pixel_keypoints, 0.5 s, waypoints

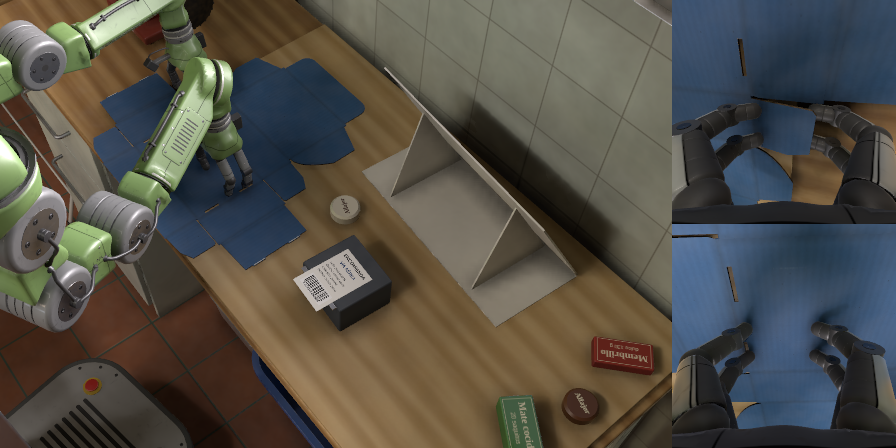R -222 -102 1634, 0 57 82, -62 -64 45, 64, tips 19 -42 146, 18 38 145, -18 39 146, -18 -45 146. L -297 -276 1775, 14 70 70, -61 -50 61, 45, tips 18 31 131, 18 -30 131, -18 -30 131, -18 31 131. Base. Camera 1298, 0 -58 -82

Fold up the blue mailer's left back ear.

R381367505401448504375407506t499498500i500505500m500505500r500502500 L356235477362298479379318476t500500500i500500500m500500500r500500500 B500500500
